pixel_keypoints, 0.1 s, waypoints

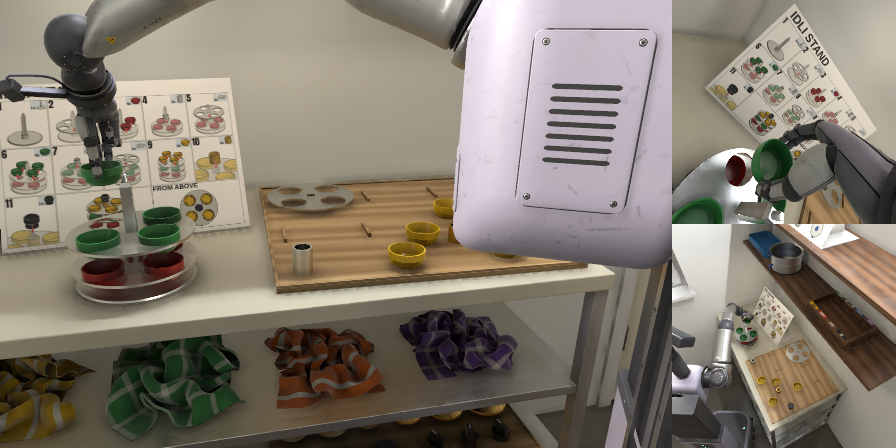R -350 -88 827, 1 94 35, -24 -34 91, 54, tips 12 6 105, 20 72 105, 6 73 106, -8 35 48. Base. Camera 384, 0 -94 -35

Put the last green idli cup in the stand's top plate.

R254335520263462529268446510t501508500i500498500m499495499r500500500 B500500500
